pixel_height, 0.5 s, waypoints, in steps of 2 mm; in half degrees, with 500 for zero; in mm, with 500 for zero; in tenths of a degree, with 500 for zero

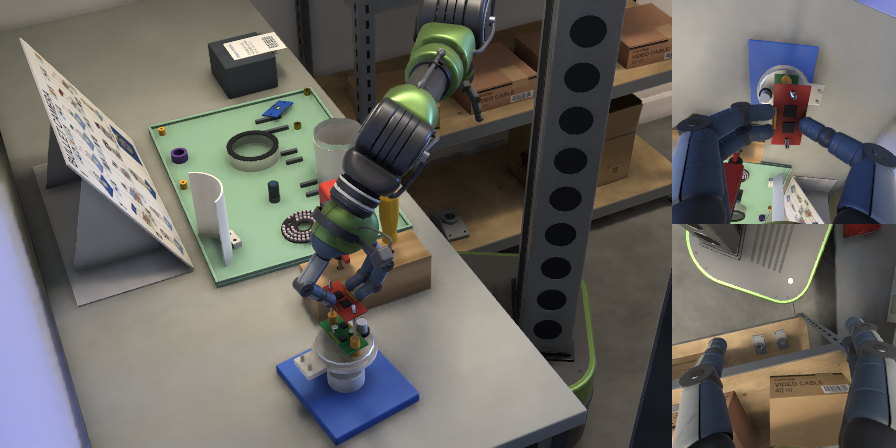R 215 1246 1901, -8 99 -15, -95 -12 -29, 126, tips 0 -75 146, 12 74 147, -12 74 147. L -27 873 913, -4 100 -6, -84 -7 -53, 23, tips 0 23 130, 12 -17 131, -12 -17 130. Base. Camera 1902, -3 63 77, 100 4 0

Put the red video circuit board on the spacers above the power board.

R449118328i500500500m500500500 L345322492500500500485t500497499i500502499m500502500 B500500500
